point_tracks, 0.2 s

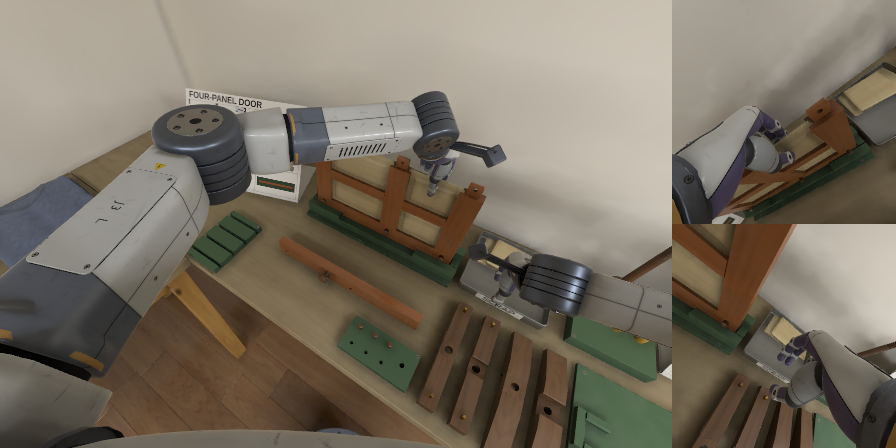R 348 136 608, 0 64 77, 56 -64 53, 39, tips 15 20 124, 24 74 126, 6 74 125, -10 41 66, -21 39 60. L 217 -81 632, 0 66 76, -59 61 -53, 9, tips 15 -35 125, 21 -59 127, 3 -58 127, -10 -40 66, -22 -39 59. Base. Head 4 50. Camera 695, 0 -64 -77
0: (528.4, 255.5, 0.516)
1: (495.4, 297.7, 0.592)
2: (502.4, 276.7, 0.624)
3: (0.015, 0.020, 0.124)
4: (0.024, 0.074, 0.126)
5: (0.006, 0.074, 0.125)
6: (-0.010, 0.041, 0.066)
7: (-0.021, 0.039, 0.060)
10: (449.7, 138.8, 0.542)
11: (430.4, 190.1, 0.625)
12: (435.7, 183.1, 0.640)
13: (0.015, -0.035, 0.125)
14: (0.021, -0.059, 0.127)
15: (0.003, -0.058, 0.127)
16: (-0.010, -0.040, 0.066)
17: (-0.022, -0.039, 0.059)
base: (0.000, 0.000, 0.000)
head: (0.071, 0.874)

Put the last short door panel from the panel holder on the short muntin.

0: (528.5, 255.5, 0.516)
1: (495.5, 297.7, 0.592)
2: (502.5, 276.7, 0.623)
4: (0.024, 0.074, 0.125)
5: (0.005, 0.074, 0.125)
10: (451.8, 132.9, 0.532)
11: (430.7, 187.3, 0.612)
12: (438.4, 177.2, 0.633)
13: (0.015, -0.026, 0.125)
14: (0.021, -0.069, 0.126)
15: (0.003, -0.069, 0.126)
16: (-0.010, -0.040, 0.065)
17: (-0.021, -0.039, 0.059)
